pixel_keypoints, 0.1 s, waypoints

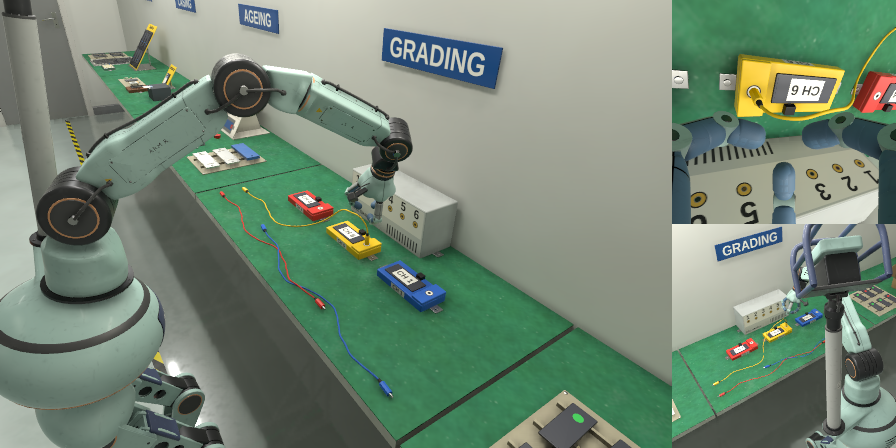R 82 -34 1140, -18 60 78, -22 -80 56, 31, tips 0 -24 132, 20 12 133, -20 12 133. Base. Camera 686, 2 -86 -50

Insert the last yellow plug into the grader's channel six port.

R525417520515472520515453517t500500501i501501500m499500501 B499500500
